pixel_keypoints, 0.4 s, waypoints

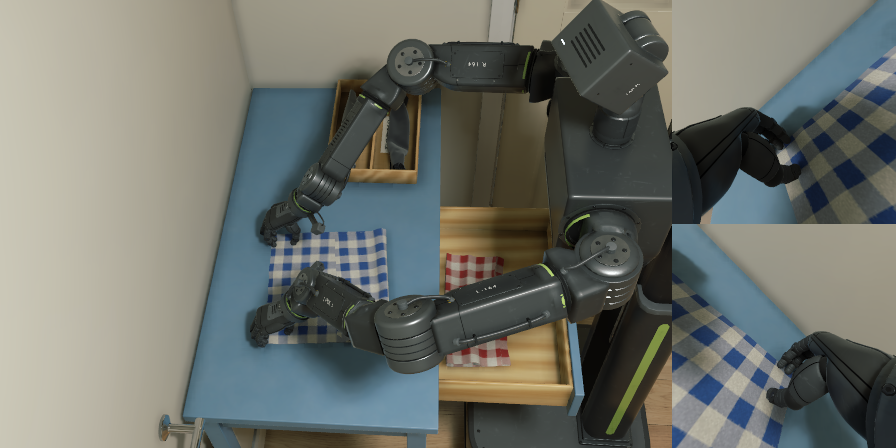R -115 38 1695, 6 60 80, -100 1 7, 29, tips 13 18 104, 18 60 106, 3 60 105, -10 61 102, -23 62 92. L -120 215 1562, 6 60 80, 100 -1 -7, 30, tips 12 -18 104, 18 -61 105, 3 -60 105, -11 -61 102, -24 -63 92. Base. Camera 2154, -8 -60 -79

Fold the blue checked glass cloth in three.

R440476502459525502434526502t499500500i500500499m501501500r500500500l500500500 L432613502448660502432660502t501488498i500506499m500503499r500505500l500506500 B500500500
